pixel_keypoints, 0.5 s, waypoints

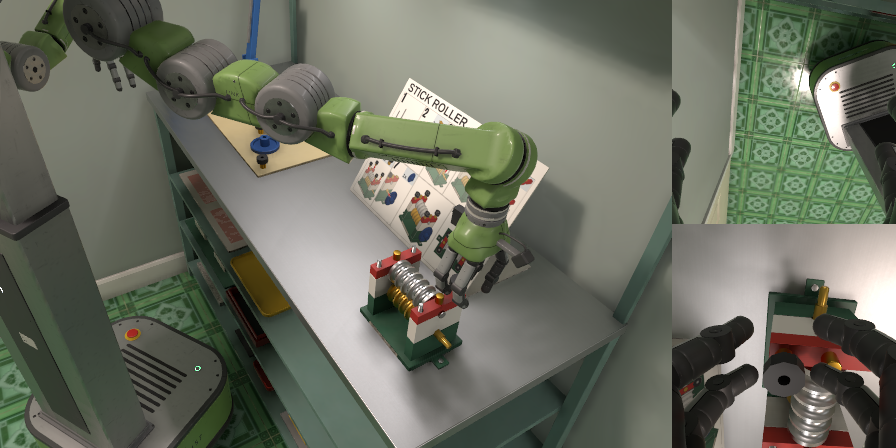R 213 102 906, -2 77 64, -79 38 -48, 37, tips 18 -26 147, 18 27 147, -18 26 147, -18 -26 147. L -594 -401 1495, -2 77 63, 62 50 -60, 126, tips 18 74 147, 18 -74 147, -18 -74 147, -18 74 147. Base. Camera 809, 2 -77 -63

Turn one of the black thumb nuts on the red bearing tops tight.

R645506504638576506624603500t500502500i500497500m500498500r500502500 L268210500 B500500500
